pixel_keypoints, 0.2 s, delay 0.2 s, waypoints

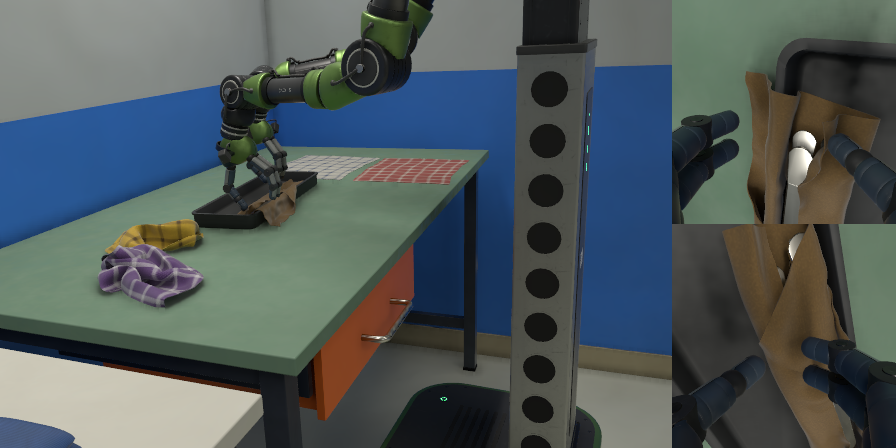R -167 -126 1678, 32 94 11, 80 -21 -56, 26, tips 0 -22 145, 12 21 147, -12 21 147. L -175 -58 1463, 39 91 15, -87 31 39, 65, tips 0 42 145, 12 -41 147, -12 -41 146. Base. Camera 1204, -5 -96 -28

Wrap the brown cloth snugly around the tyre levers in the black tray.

R419360500427429501443421499t500500500i500500500m500500500 L408383494413467495447446493t500500500i500500500m500500500
